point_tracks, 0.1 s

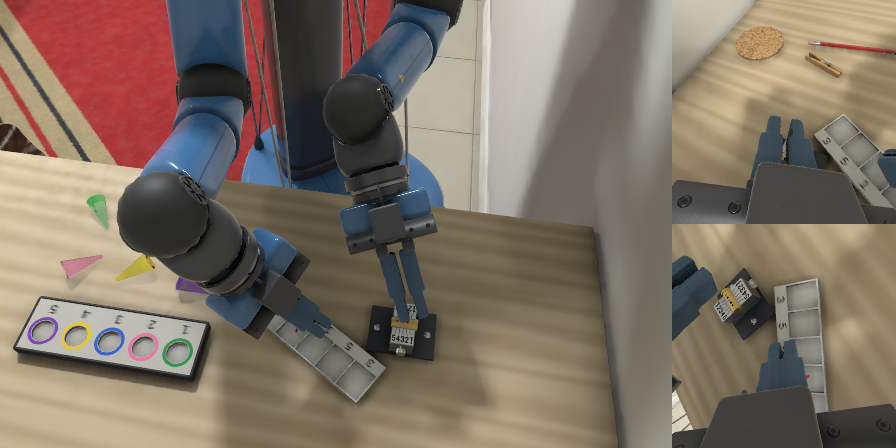R -25 110 628, 56 53 64, -55 81 -20, 2. L 82 91 609, 26 97 0, -96 26 12, 9. Camera 635, 0 -57 -82
0: (241.6, 270.0, 0.552)
1: (318.4, 312.6, 0.630)
2: (307.5, 329.4, 0.626)
10: (381.6, 199.8, 0.609)
11: (397.7, 309.6, 0.611)
12: (423.5, 303.2, 0.607)

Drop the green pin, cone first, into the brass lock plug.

0: (267.4, 289.4, 0.529)
1: (346.0, 325.9, 0.609)
2: (332.6, 343.6, 0.607)
10: (385.9, 201.9, 0.615)
11: (401.9, 312.4, 0.603)
12: (428.5, 305.8, 0.596)
